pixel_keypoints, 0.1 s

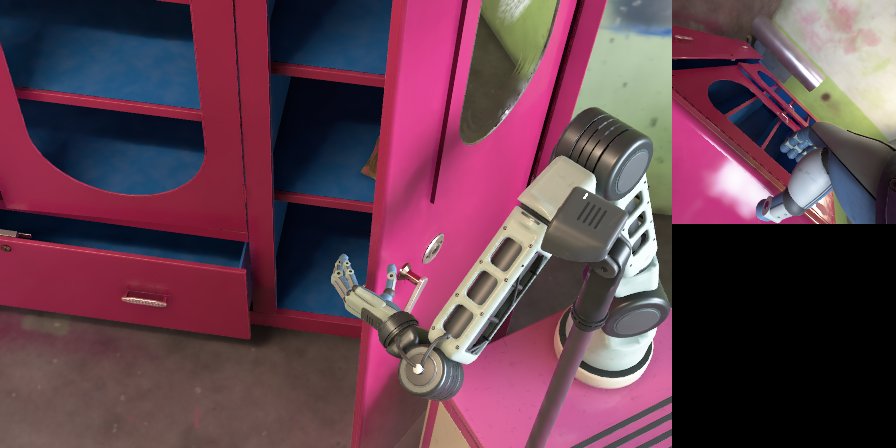R 50 73 1708, 7 -80 60, -100 -7 2, 62, tips 12 2 105, 18 76 106, 3 76 105, -10 77 102, -23 78 91. Camera 2444, 3 -60 -80

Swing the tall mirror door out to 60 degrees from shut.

R511670494542578494488571494t500500500i500500500m500500500r500499500l500500500
